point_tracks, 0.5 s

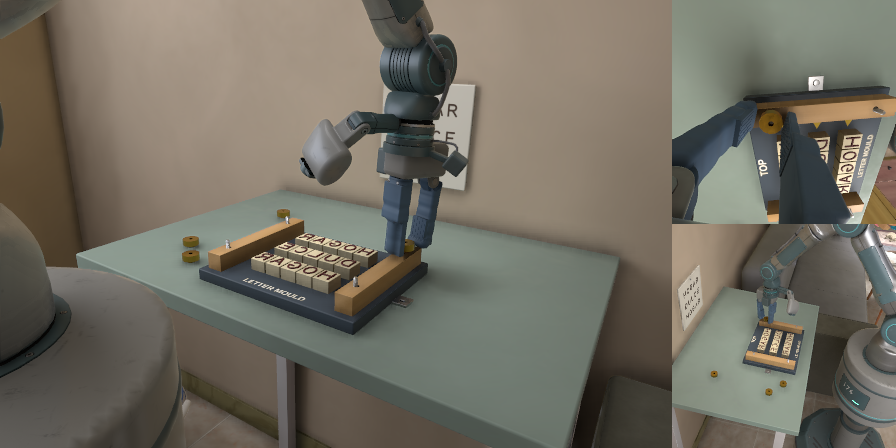R 89 31 698, -7 96 29, -81 11 -58, 35. Base. Camera 311, 2 -95 -32
0: (405.9, 161.8, 0.664)
1: (410.0, 241.6, 0.714)
2: (382.3, 246.9, 0.683)
base: (0.000, 0.000, 0.000)

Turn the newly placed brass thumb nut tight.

0: (411.3, 161.8, 0.662)
1: (401.1, 240.2, 0.718)
2: (415.7, 251.3, 0.667)
